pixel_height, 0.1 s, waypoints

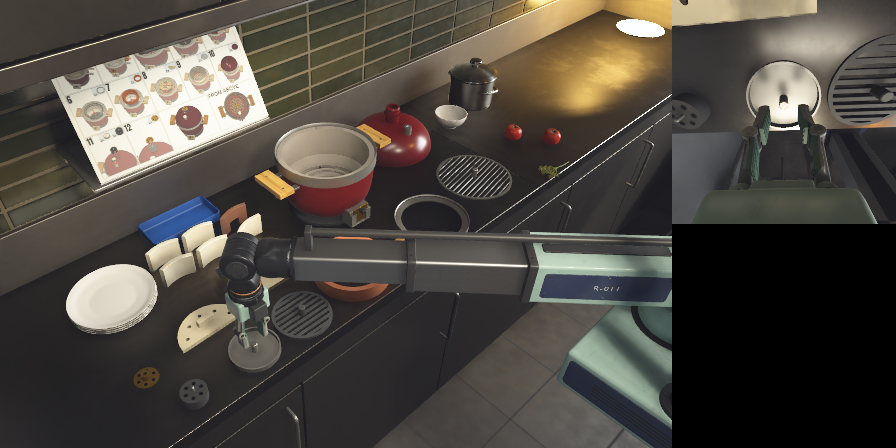R -176 971 765, 1 100 -1, 75 0 66, 36. Base. Camera 1028, 0 65 76, 100 0 0

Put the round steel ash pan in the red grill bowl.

R253338042 B500500500
